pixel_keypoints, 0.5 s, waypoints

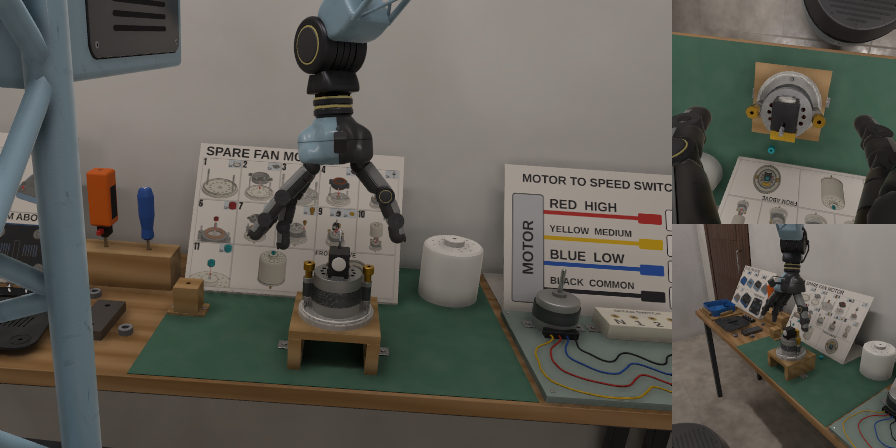R 5 14 891, 5 99 13, -100 5 -2, 152, tips 0 -89 176, 30 125 157, 0 87 178, -30 123 159. Base. Camera 1285, 6 -95 -32

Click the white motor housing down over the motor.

R515341524573446540470465489t500499500i500499500m500500500r500502498
